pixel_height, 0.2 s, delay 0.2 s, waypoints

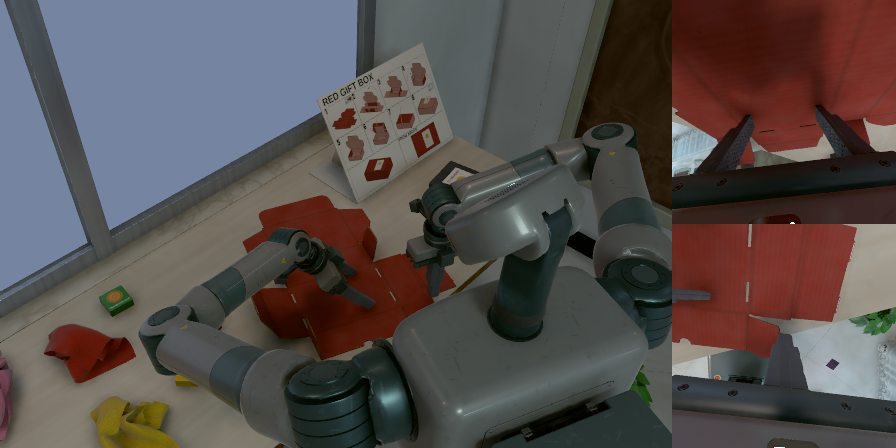R 219 1176 1040, 2 100 1, 93 -2 37, 0. L 54 1214 1083, 59 77 24, -37 0 93, 95. Base. Camera 1233, 0 68 73, 100 0 0

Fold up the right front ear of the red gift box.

R413293063499500502501 L359290006499500501501 B500500500
